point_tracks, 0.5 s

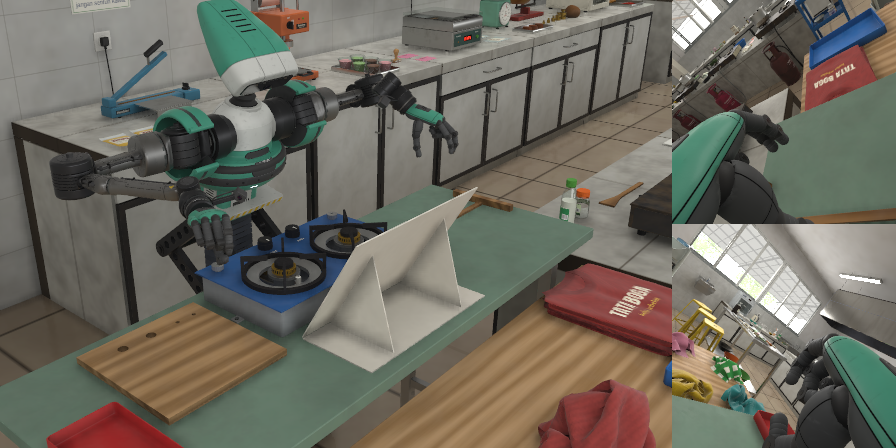R -211 71 1484, 29 90 -31, 28 -39 -87, 18, tips 17 24 107, 17 70 108, 6 44 74, -10 40 66, -22 39 59. L 273 -202 2098, 22 93 29, -90 8 43, 79, tips 15 1 124, 24 -94 125, 7 -94 126, -10 -41 66, -21 -39 60. Base. Camera 872, 0 -92 -40
0: (211.6, 204.0, 1.521)
1: (225.0, 262.7, 1.501)
2: (228.2, 255.8, 1.467)
3: (0.017, 0.024, 0.107)
4: (0.017, 0.070, 0.108)
5: (0.006, 0.044, 0.074)
6: (-0.010, 0.040, 0.066)
7: (-0.022, 0.039, 0.059)
10: (425.9, 107.1, 2.063)
11: (417.0, 151.9, 2.119)
12: (451.6, 147.4, 2.077)
13: (0.015, 0.001, 0.124)
14: (0.024, -0.094, 0.125)
15: (0.007, -0.094, 0.126)
16: (-0.010, -0.041, 0.066)
17: (-0.021, -0.039, 0.060)
base: (0.000, 0.000, 0.000)

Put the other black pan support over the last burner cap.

0: (211.7, 204.4, 1.521)
1: (225.1, 263.1, 1.500)
2: (228.3, 256.2, 1.467)
4: (0.017, 0.070, 0.107)
7: (-0.021, 0.039, 0.059)
10: (428.9, 105.8, 2.073)
11: (421.0, 150.5, 2.129)
12: (455.3, 145.4, 2.085)
16: (-0.010, -0.041, 0.067)
